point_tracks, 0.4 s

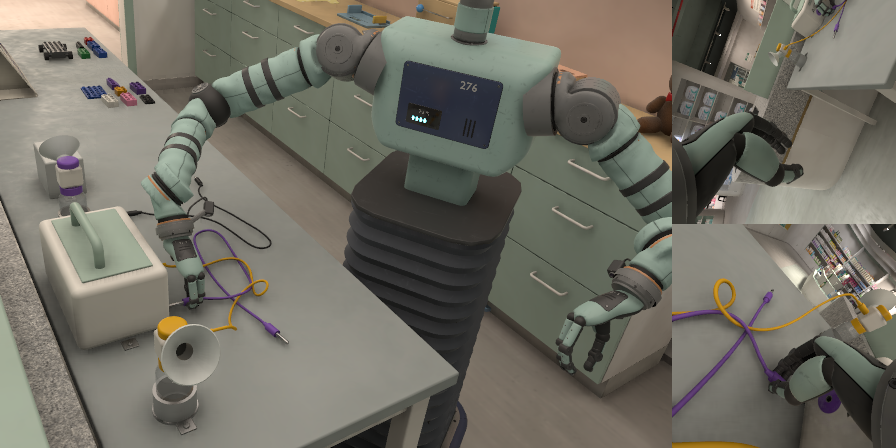R -260 134 1096, -12 86 50, 48 49 -73, 7, tips 13 29 104, 18 49 105, 6 50 105. L 339 195 848, -17 97 19, 91 9 40, 26, tips 13 -20 104, 18 -58 105, 3 -59 105. Base. Camera 708, 11 -86 -51
0: (190.4, 241.5, 1.035)
1: (188.4, 293.1, 1.106)
2: (193.0, 302.0, 1.086)
3: (0.013, 0.029, 0.104)
4: (0.018, 0.049, 0.105)
5: (0.006, 0.050, 0.105)
10: (599.7, 280.9, 0.826)
11: (590.0, 362.4, 0.857)
12: (565.3, 362.5, 0.839)
13: (0.013, -0.020, 0.104)
14: (0.018, -0.058, 0.105)
15: (0.003, -0.059, 0.105)
base: (0.000, 0.000, 0.000)

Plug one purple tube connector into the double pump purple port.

0: (194.6, 233.7, 1.029)
1: (192.8, 286.1, 1.099)
2: (196.4, 292.7, 1.085)
3: (0.015, 0.046, 0.098)
4: (0.017, 0.039, 0.102)
5: (0.003, 0.045, 0.102)
10: (599.6, 280.9, 0.826)
11: (590.0, 362.5, 0.857)
12: (565.1, 362.6, 0.839)
13: (0.012, -0.020, 0.104)
14: (0.017, -0.058, 0.105)
15: (0.004, -0.059, 0.105)
